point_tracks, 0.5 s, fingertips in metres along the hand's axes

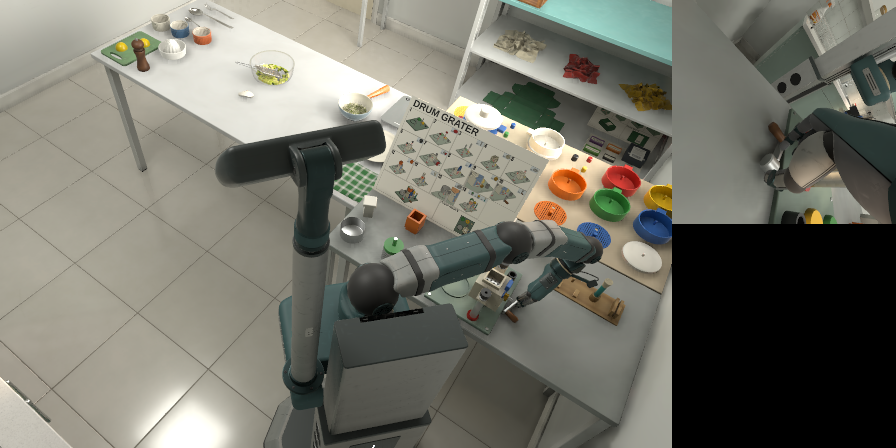R 562 226 1496, -22 45 86, -78 45 -43, 23, tips 15 20 124, 15 73 126, 6 43 74. Base. Camera 2150, 7 -63 -78
0: (546.9, 284.8, 1.392)
1: (527.7, 295.0, 1.505)
2: (518.8, 302.3, 1.487)
3 thumb: (0.015, 0.020, 0.124)
4 index: (0.015, 0.073, 0.126)
5 middle: (0.006, 0.043, 0.074)
base: (0.000, 0.000, 0.000)

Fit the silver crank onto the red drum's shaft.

0: (544.7, 287.7, 1.404)
1: (525.8, 297.6, 1.517)
2: (517.0, 305.0, 1.499)
5 middle: (0.006, 0.044, 0.074)
